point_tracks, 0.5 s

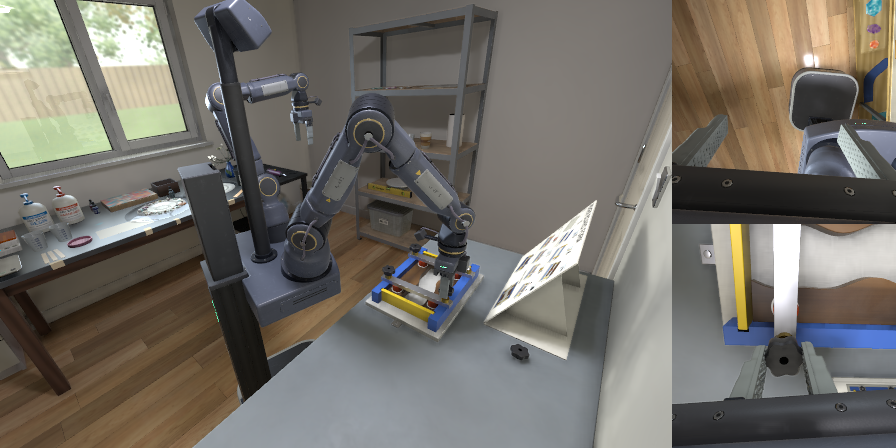R 303 179 827, 6 90 44, 58 -39 72, 34. L -136 -360 1288, 6 90 44, 52 35 -78, 110. Base. Camera 653, -6 -89 -44
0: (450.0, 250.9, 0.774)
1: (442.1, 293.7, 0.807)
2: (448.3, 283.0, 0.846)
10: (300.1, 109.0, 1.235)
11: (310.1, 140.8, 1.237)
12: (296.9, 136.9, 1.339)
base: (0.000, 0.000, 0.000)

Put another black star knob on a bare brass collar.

0: (449.5, 253.8, 0.778)
1: (441.6, 295.1, 0.816)
2: (448.0, 286.7, 0.846)
10: (299.9, 109.0, 1.235)
11: (310.0, 140.8, 1.237)
12: (296.8, 136.8, 1.339)
